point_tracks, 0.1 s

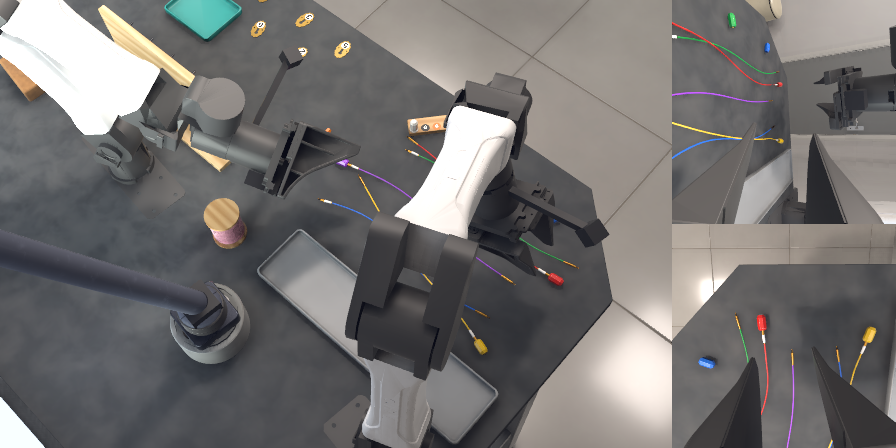R 250 37 1037, 30 58 76, -53 76 -37, 45. L 17 -99 1105, 93 35 9, 8 4 -100, 45. Camera 1073, -9 -45 -89
0: (525.1, 194.5, 0.946)
1: (549.5, 232.9, 1.049)
2: (526.2, 273.7, 1.025)
10: (262.6, 113.9, 1.095)
11: (350.6, 146.0, 1.073)
12: (346.0, 148.5, 1.137)

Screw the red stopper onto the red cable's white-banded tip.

0: (522.3, 193.5, 0.929)
1: (547.4, 232.6, 1.032)
2: (523.7, 274.2, 1.008)
10: (262.7, 113.9, 1.095)
11: (350.8, 146.0, 1.073)
12: (346.2, 148.5, 1.137)
